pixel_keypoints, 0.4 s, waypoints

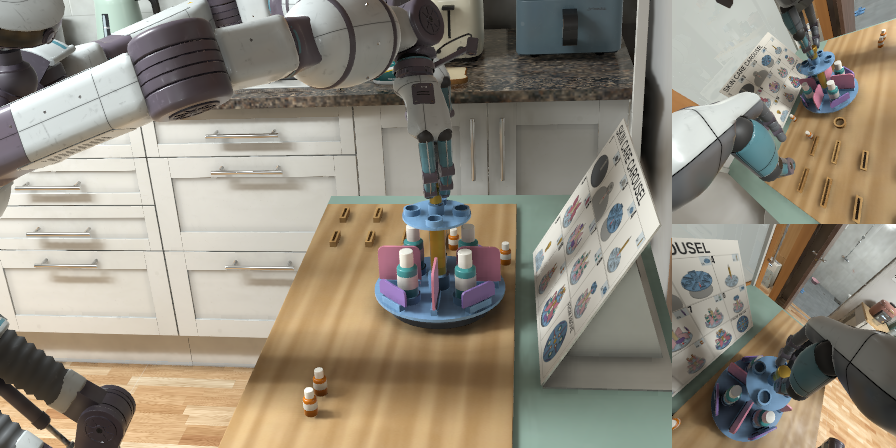R 160 -68 1500, 9 89 45, -2 45 -89, 22, tips 21 36 154, 34 77 155, 9 79 155. L 173 -183 1777, 9 90 42, -57 -30 76, 19, tips 22 -30 153, 23 -86 155, 9 -54 93. Base. Camera 821, -8 -90 -42

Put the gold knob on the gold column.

R594331500593428501603444498t499497500i500504500m500503500 L585264500582352500596359500t500500500i500499500m500500500 B500500500
